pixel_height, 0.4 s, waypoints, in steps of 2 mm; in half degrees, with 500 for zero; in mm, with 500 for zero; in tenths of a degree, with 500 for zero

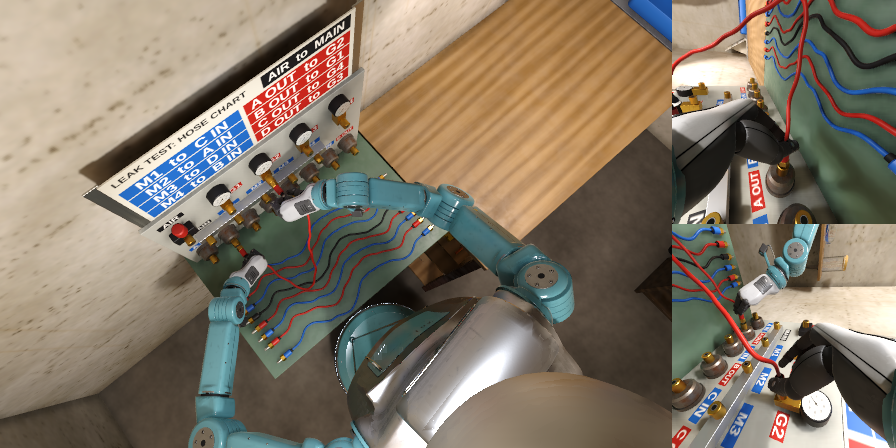R -125 971 316, -44 71 55, -79 0 -62, 11, tips 15 29 124, 15 65 125, 7 43 74. L -251 1172 204, -42 75 51, -78 -1 -63, 0, tips 24 -46 122, 18 -50 125, 6 -45 63. Base. Camera 2104, 0 97 25, 100 0 0

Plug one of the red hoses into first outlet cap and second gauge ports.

R283196566500500500501t500500500i500500500m500500500 L245255467504499502500t493496497i501507495m500501505 B500500500
